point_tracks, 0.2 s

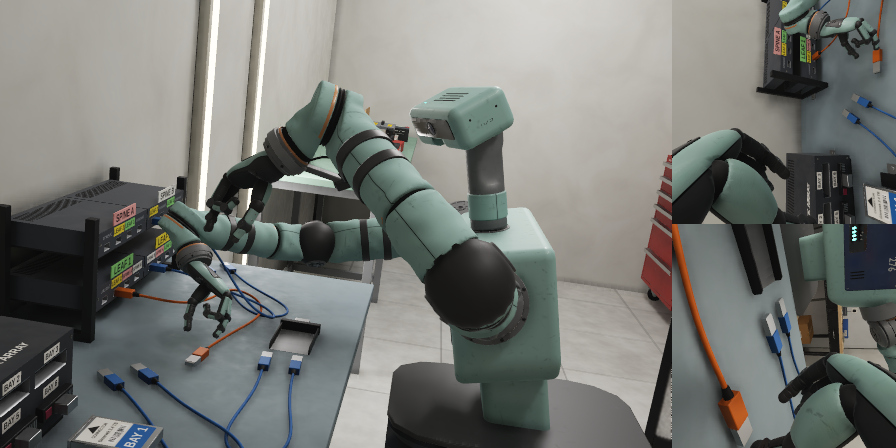R -232 182 1300, -25 90 -36, 95 17 -25, 27, tips 13 12 105, 13 66 106, 5 37 62. L -146 5 963, -43 89 -16, 73 24 -63, 26, tips 13 -13 105, 13 -66 106, 5 -37 62. Base. Camera 561, 11 -97 -23
0: (223.0, 264.2, 1.343)
1: (189.7, 324.6, 1.306)
2: (214.1, 330.1, 1.294)
3: (0.013, 0.012, 0.105)
4: (0.013, 0.066, 0.106)
5: (0.005, 0.037, 0.062)
10: (263.5, 146.4, 0.983)
11: (233.6, 231.6, 0.949)
12: (210.9, 223.0, 0.978)
13: (0.013, -0.013, 0.105)
14: (0.013, -0.066, 0.106)
15: (0.005, -0.037, 0.062)
base: (0.000, 0.000, 0.000)

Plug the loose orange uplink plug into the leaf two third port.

0: (222.3, 273.3, 1.351)
1: (191.5, 334.0, 1.310)
2: (211.7, 338.5, 1.302)
3: (0.013, 0.019, 0.105)
4: (0.013, 0.061, 0.106)
10: (263.6, 146.4, 0.983)
11: (233.7, 231.6, 0.949)
12: (211.0, 223.0, 0.978)
13: (0.012, -0.013, 0.105)
14: (0.013, -0.065, 0.106)
